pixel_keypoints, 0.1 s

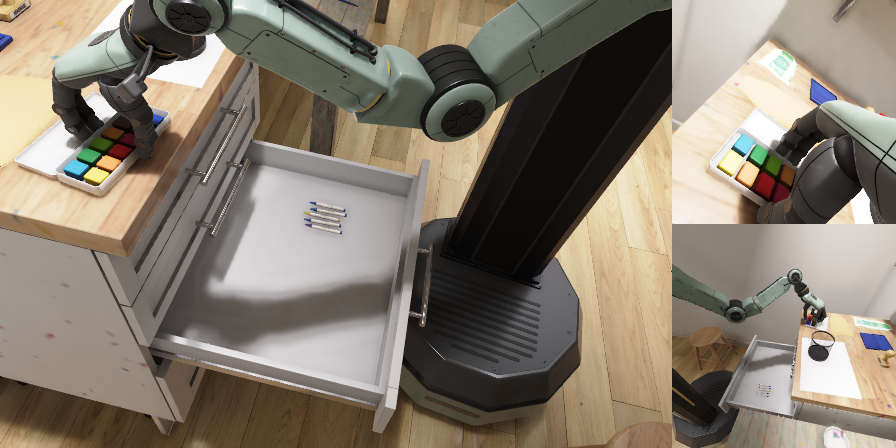R -288 -115 645, -15 60 79, -93 -36 10, 59, tips 20 12 149, 31 91 150, 8 90 149, -14 52 67. Camera 1354, 10 -62 -78

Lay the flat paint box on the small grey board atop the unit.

R256248502307384501250352502t500500500i500500500m500501500r500500500
